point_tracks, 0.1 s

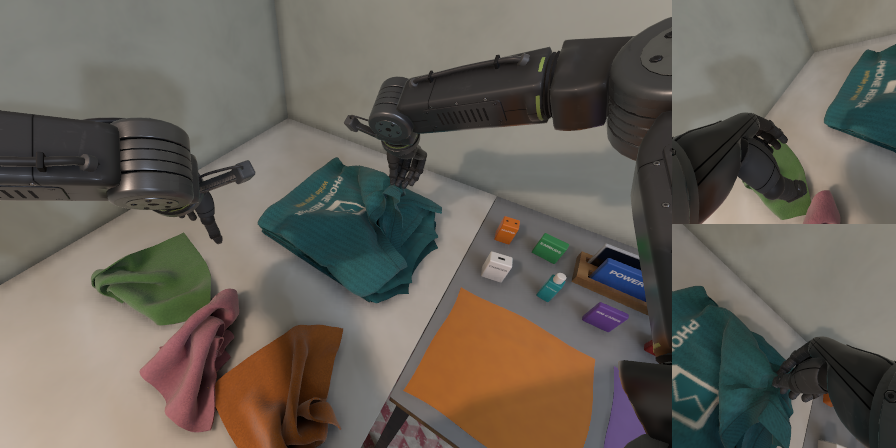R 122 -90 643, -7 76 64, 58 -49 65, 0, tips 16 42 104, 16 53 105, 4 39 106, -11 39 102, -23 41 92. L -192 -1 476, 8 66 75, 49 63 -61, 53, tips 13 -7 104, 18 -73 105, 3 -72 105, -10 -72 102, -23 -74 91. Base. Head -12 46. Camera 1344, 0 -69 -72
0: (406.3, 124.1, 0.566)
1: (391.3, 181.7, 0.637)
2: (395.6, 177.8, 0.650)
3: (0.016, 0.042, 0.104)
4: (0.016, 0.053, 0.105)
5: (0.004, 0.039, 0.106)
6: (-0.011, 0.039, 0.102)
7: (-0.023, 0.041, 0.092)
10: (174.5, 158.5, 0.386)
11: (216.7, 237.6, 0.454)
12: (205.1, 208.0, 0.498)
13: (0.013, -0.007, 0.104)
14: (0.018, -0.073, 0.105)
15: (0.003, -0.072, 0.105)
16: (-0.010, -0.072, 0.102)
17: (-0.023, -0.074, 0.091)
base: (0.000, 0.000, 0.000)
head: (-0.201, 0.799)

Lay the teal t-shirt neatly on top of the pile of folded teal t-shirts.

0: (415.6, 130.4, 0.584)
1: (399.3, 186.4, 0.652)
2: (403.3, 182.8, 0.665)
3: (0.017, 0.070, 0.087)
4: (0.017, 0.037, 0.099)
5: (0.004, 0.029, 0.100)
6: (-0.011, 0.040, 0.102)
10: (174.5, 158.5, 0.386)
11: (216.6, 237.6, 0.454)
12: (205.0, 208.0, 0.498)
17: (-0.023, -0.074, 0.092)
